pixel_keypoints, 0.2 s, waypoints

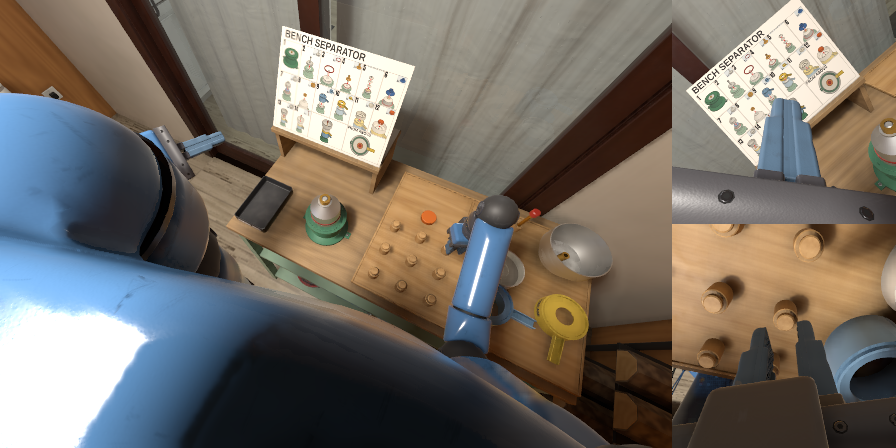R 340 71 768, 0 42 91, 100 1 0, 22. L -235 -166 527, 71 -51 48, 39 86 32, 0. Base. Camera 882, 0 -44 -90

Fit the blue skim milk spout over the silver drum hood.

R656526490626551488641547493 L317409500384382502377363498 B500500500
